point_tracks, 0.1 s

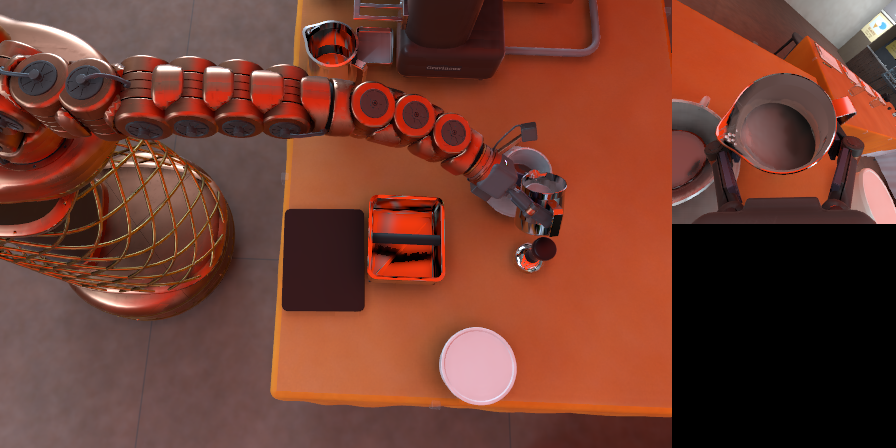R 365 -31 949, 84 50 19, -16 56 -81, 76. Camera 1024, 0 -27 -96
0: (489.6, 169.5, 0.927)
1: (539.7, 191.2, 0.988)
2: (548.3, 220.5, 0.910)

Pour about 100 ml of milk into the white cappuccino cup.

0: (489.6, 169.2, 0.926)
1: (540.2, 192.3, 0.983)
2: (547.9, 218.7, 0.913)
